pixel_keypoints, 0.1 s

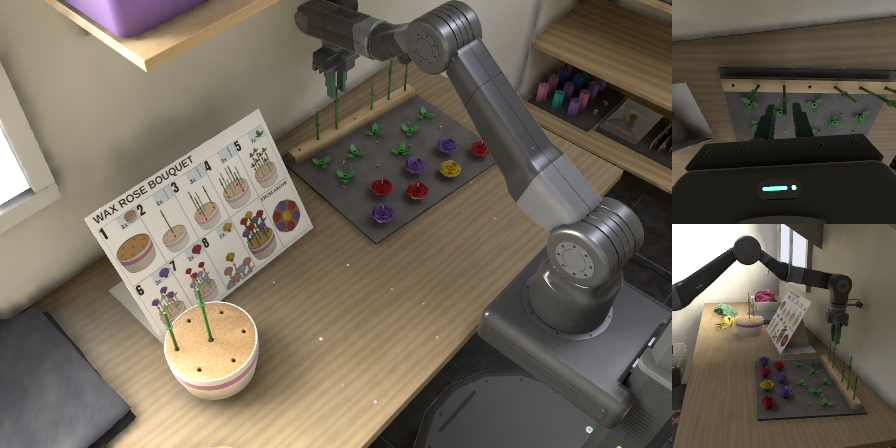R 1 -323 1609, 0 65 76, 69 -55 47, 24. Base. Camera 1988, 0 -65 -76

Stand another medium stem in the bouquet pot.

R499241506493310506506297506 B500500500
